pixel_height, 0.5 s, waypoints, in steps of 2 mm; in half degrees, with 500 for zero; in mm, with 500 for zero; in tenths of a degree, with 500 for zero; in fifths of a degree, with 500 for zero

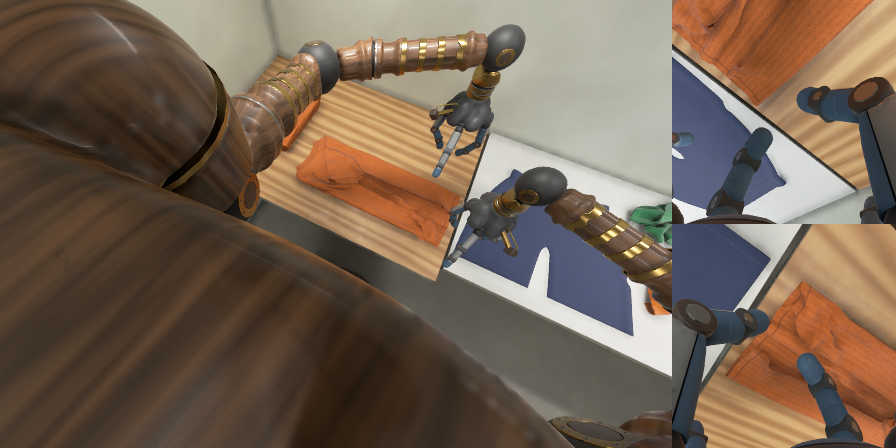R 421 698 228, -1 100 0, -80 0 61, 44, tips 0 -32 179, 146 0 157, 0 32 179, -146 0 158. L 377 618 488, 4 99 -16, -85 11 51, 39, tips 0 30 179, 146 0 158, 0 -29 179, -146 0 158. Base. Head 38 70. Camera 1656, 0 94 33, 100 0 0

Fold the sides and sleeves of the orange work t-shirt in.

R464228479500500500501t500500500i500500500m500500500r499500500 L453146509518507504501t500500500i500500500m500500500r500500500 B500500500
